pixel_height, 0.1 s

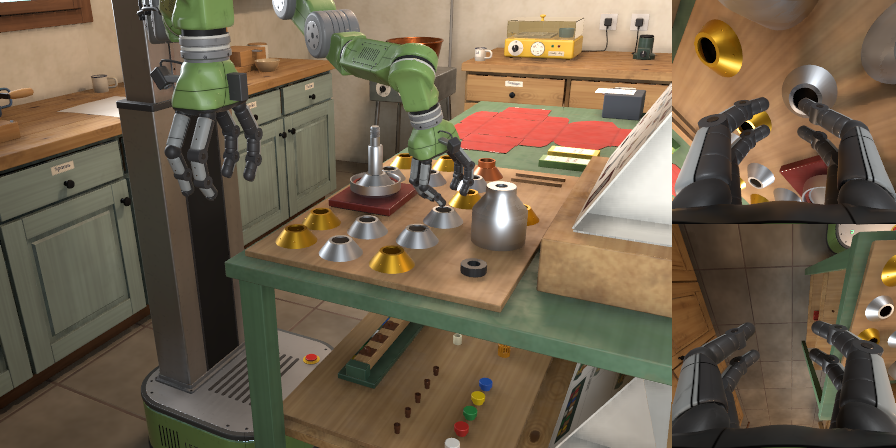R -158 251 787, 0 100 0, 49 0 87, 62, tips 18 -39 147, 18 39 147, -18 39 147, -18 -39 147. L 203 419 1178, 29 95 11, -89 31 -34, 32, tips 18 24 147, 18 -25 146, -18 -25 146, -18 25 146. Base. Camera 481, -1 38 93, 100 3 0

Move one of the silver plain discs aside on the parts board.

R218176230500500500501t500500500i500500500m500500500r500500500 L446194057500500500492t500495500i500504500m500505500r500496500 B500500500
